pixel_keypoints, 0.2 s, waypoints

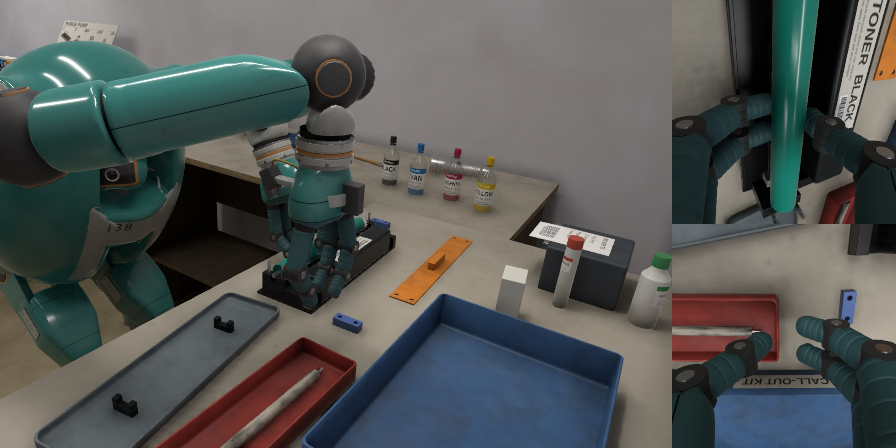R -20 73 563, -5 92 38, 52 -30 80, 17, tips 0 -17 146, 12 17 147, -12 17 147. L -40 43 773, 34 93 14, 78 -19 -59, 16, tips 0 20 146, 12 -14 144, -12 -14 144. Camera 379, 5 -92 -39

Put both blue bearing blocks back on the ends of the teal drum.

R486445500474603503489585497t500500500i500500500m500500500 L447436501479542508468544497t500481492i500516493m500515494
